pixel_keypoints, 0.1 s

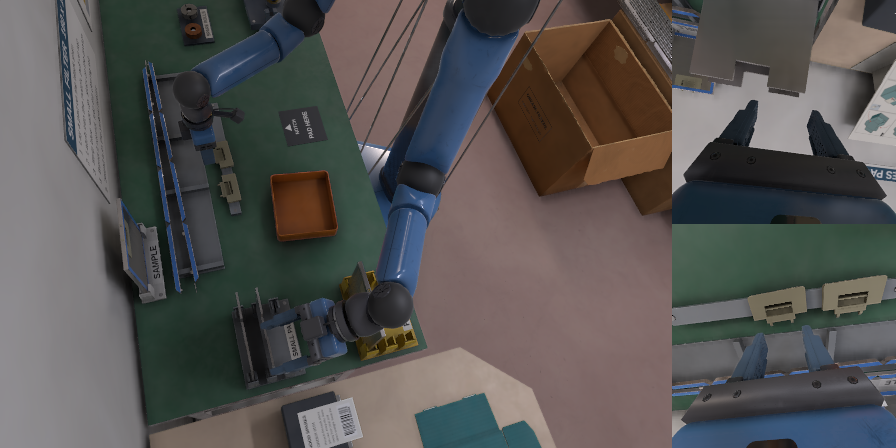R -322 -184 1179, -11 41 90, 32 88 -36, 50. L -108 217 838, -89 38 27, 27 89 -37, 70. Base. Camera 1082, 12 -41 -90

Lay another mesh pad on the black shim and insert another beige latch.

R363346503367372503374407503 L497650504 B500500500
